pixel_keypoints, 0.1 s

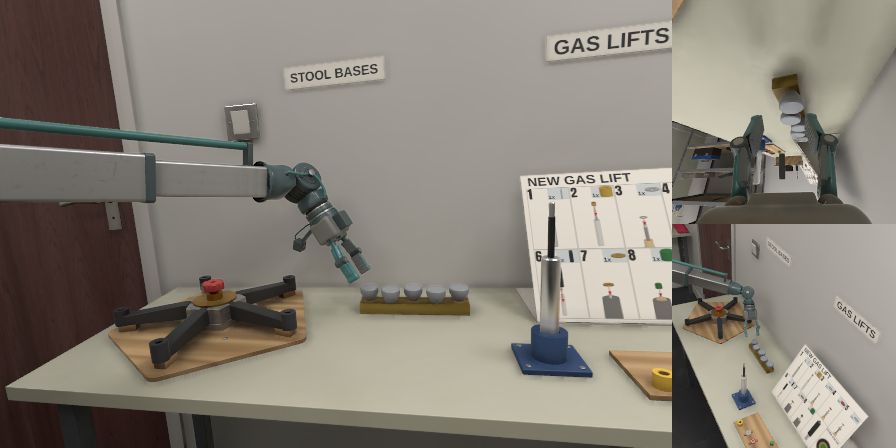R 47 101 871, 54 84 -8, 42 -19 89, 53. Base. Camera 343, -7 -98 -17

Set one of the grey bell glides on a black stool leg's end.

R497505499526579502535565505 B500500500
